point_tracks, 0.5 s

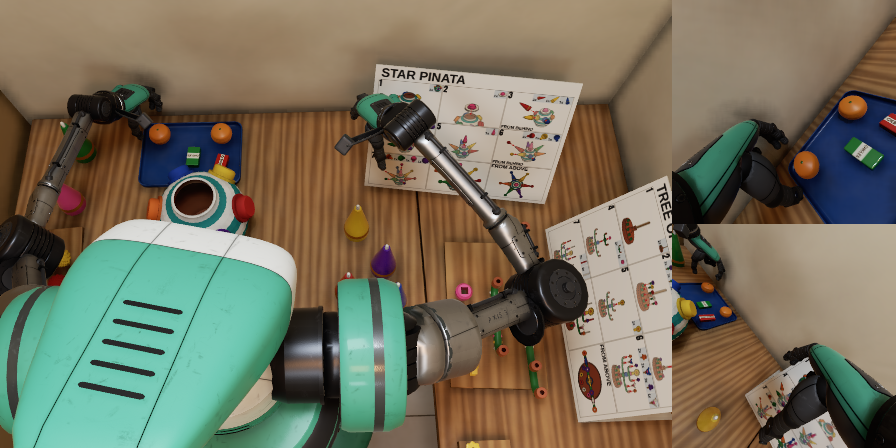R 63 -161 1161, 1 38 92, -36 -86 36, 96, tips 15 -12 123, 23 106 124, 6 106 125, -10 40 66, -21 39 60. L -434 -238 1423, 0 39 92, -31 88 -37, 66, tips 15 -6 125, 24 -87 126, 7 -87 125, -10 -40 66, -22 -39 60. Base. Camera 1312, 0 -38 -92
0: (371.6, 101.0, 1.050)
1: (380.8, 162.5, 1.140)
2: (357.2, 112.6, 1.182)
3: (0.015, -0.012, 0.123)
4: (0.023, 0.106, 0.124)
5: (0.006, 0.106, 0.125)
6: (-0.010, 0.040, 0.066)
7: (-0.021, 0.039, 0.060)
10: (130.5, 88.8, 1.312)
11: (138.5, 134.8, 1.407)
12: (154.2, 104.4, 1.439)
13: (0.015, -0.006, 0.125)
14: (0.024, -0.087, 0.126)
15: (0.007, -0.087, 0.125)
16: (-0.010, -0.040, 0.066)
17: (-0.022, -0.039, 0.060)
base: (0.000, 0.000, 0.000)

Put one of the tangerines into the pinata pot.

0: (371.6, 101.1, 1.050)
1: (380.8, 162.6, 1.140)
2: (357.2, 112.6, 1.181)
6: (-0.010, 0.041, 0.066)
10: (134.7, 91.3, 1.325)
11: (142.2, 136.7, 1.420)
12: (157.7, 106.4, 1.452)
14: (0.024, -0.088, 0.126)
15: (0.007, -0.088, 0.125)
16: (-0.010, -0.041, 0.066)
17: (-0.021, -0.039, 0.060)
